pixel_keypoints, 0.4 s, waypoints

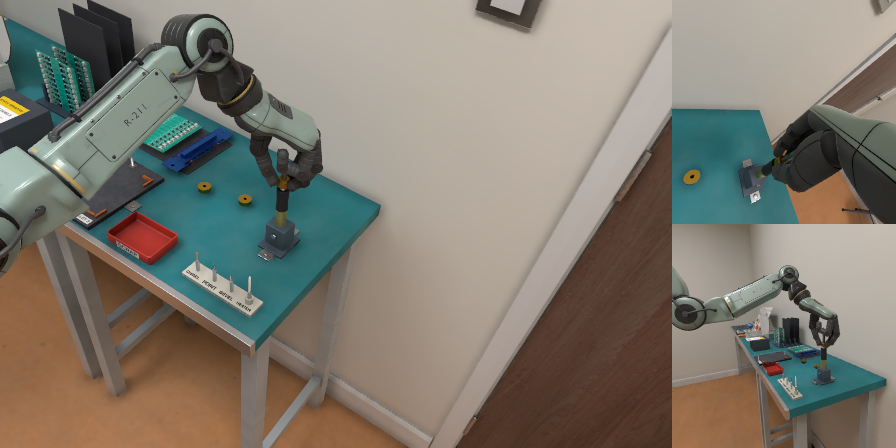R -86 -76 859, -13 72 68, 97 -4 22, 10, tips 20 41 148, 31 70 150, 8 71 150, -13 49 72. Camera 702, 13 -72 -69

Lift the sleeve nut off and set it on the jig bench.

R451334499442433497451427502t500510497i499495498m500495498r500501497
